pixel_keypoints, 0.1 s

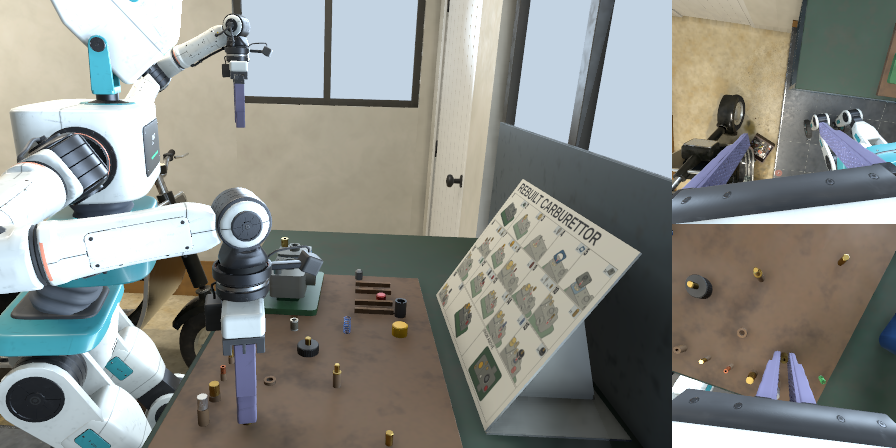R -117 240 637, -3 96 29, 18 29 -94, 14. L -282 -302 1424, -2 96 29, 22 29 -93, 128. Base. Camera 455, 2 -96 -29

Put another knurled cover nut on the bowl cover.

R409635501411746498412767505 L402282500 B500500500
